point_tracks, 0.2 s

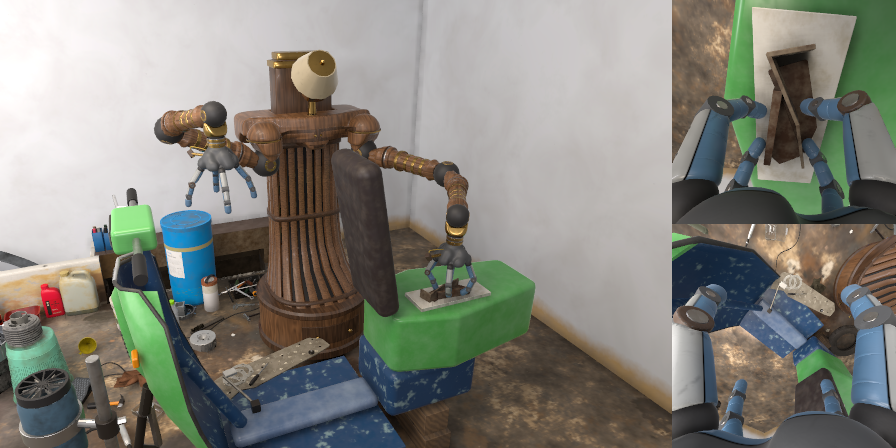R -387 -89 1692, 0 92 39, 93 -15 34, 195, tips 0 -110 179, 109 0 179, 0 109 179, -109 0 179. L 413 236 1832, -4 94 34, -95 -14 28, 77, tips 0 45 177, 41 -5 177, 4 -51 177, -53 3 177. Camera 1390, 0 -92 -39
0: (217.6, 162.7, 1.645)
1: (188.2, 201.1, 1.655)
2: (252.1, 192.9, 1.729)
3: (0.000, -0.110, 0.179)
4: (0.109, 0.000, 0.179)
5: (0.000, 0.109, 0.179)
6: (-0.109, 0.000, 0.179)
10: (451.3, 257.3, 1.790)
11: (434.3, 285.0, 1.845)
12: (461.0, 289.5, 1.818)
13: (0.000, 0.045, 0.177)
14: (0.041, -0.005, 0.177)
15: (0.004, -0.051, 0.177)
16: (-0.053, 0.003, 0.177)

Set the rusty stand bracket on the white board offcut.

0: (217.6, 162.6, 1.646)
1: (188.2, 201.0, 1.655)
2: (252.1, 192.8, 1.729)
10: (451.3, 257.3, 1.791)
11: (430.2, 284.2, 1.850)
12: (465.2, 290.2, 1.814)
13: (0.000, 0.058, 0.178)
14: (0.060, -0.001, 0.178)
15: (0.000, -0.067, 0.178)
16: (-0.068, 0.000, 0.179)
